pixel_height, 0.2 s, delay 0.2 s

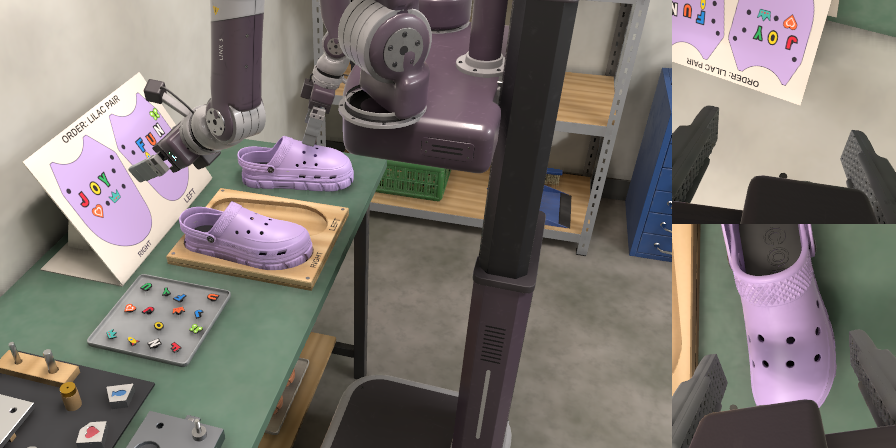R -70 764 1448, -31 95 1, 3 0 100, 94. L -285 545 961, -65 55 53, -51 21 -84, 94. Base. Camera 903, -1 58 81, 100 1 0

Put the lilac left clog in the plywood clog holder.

R307131133500501500500 L160151359500500500500 B500500500
